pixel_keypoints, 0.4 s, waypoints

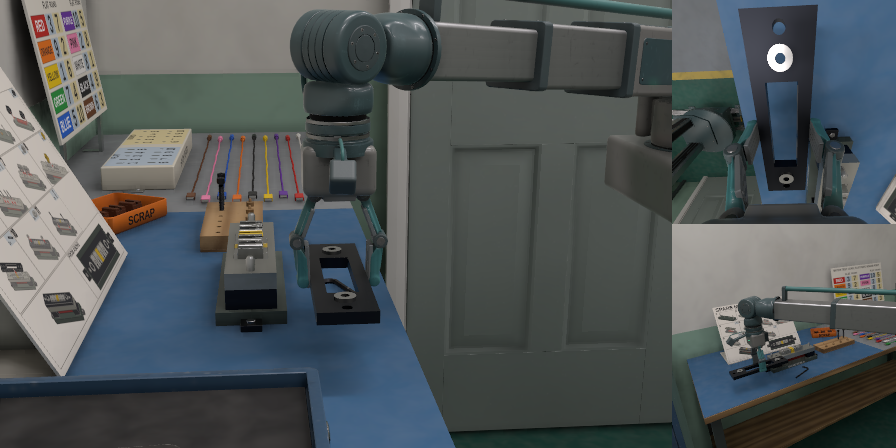R 2 50 923, 0 97 26, -100 2 -8, 58. Base. Camera 1217, 0 -97 -25

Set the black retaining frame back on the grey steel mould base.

R430310630461463625403464627 B500500500
